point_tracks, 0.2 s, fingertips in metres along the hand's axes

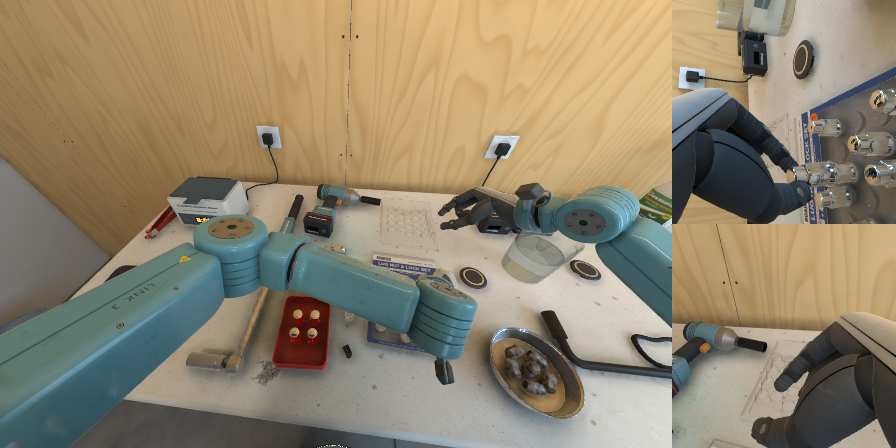R 246 -13 503, -69 41 60, 23 -66 71, 17, tips 15 25 125, 15 69 126, 7 44 74. L 168 140 481, -26 28 92, -86 37 -36, 3, tips 16 -34 124, 17 -59 125, 7 -45 62. Base. Head 6 43. Camera 534, 0 -73 -68
0: (505.6, 190.7, 0.431)
1: (445.4, 222.5, 0.490)
2: (443.5, 211.9, 0.516)
3 thumb: (0.015, 0.025, 0.125)
4 index: (0.015, 0.069, 0.126)
5 middle: (0.007, 0.044, 0.074)
10: (455.6, 287.1, 0.371)
11: (409.2, 290.6, 0.477)
12: (417.1, 285.5, 0.485)
13 thumb: (0.016, -0.034, 0.124)
14 index: (0.017, -0.059, 0.125)
15 middle: (0.007, -0.045, 0.062)
base: (0.000, 0.000, 0.000)
head: (0.106, 0.749)

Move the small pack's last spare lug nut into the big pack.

0: (505.5, 190.7, 0.432)
1: (445.4, 222.5, 0.490)
2: (443.4, 212.0, 0.517)
10: (453.2, 287.5, 0.375)
11: (408.7, 291.1, 0.482)
12: (415.5, 286.8, 0.489)
13 thumb: (0.018, -0.049, 0.119)
14 index: (0.019, -0.044, 0.120)
